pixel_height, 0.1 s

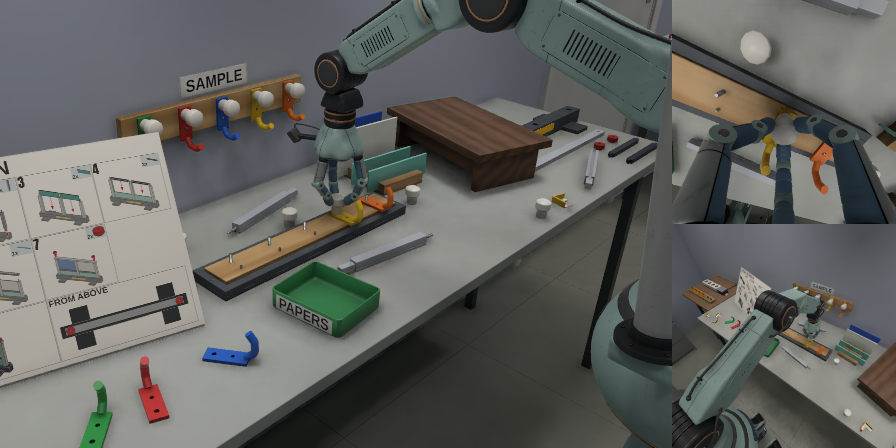R 24 593 1238, 1 100 0, 73 0 68, 24, tips 0 -20 146, 18 11 146, -18 10 146. Base. Camera 662, 2 47 88, 100 -4 0

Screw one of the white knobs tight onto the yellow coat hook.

R336195068500538500485t500517492i476488486m523488487 B500500500
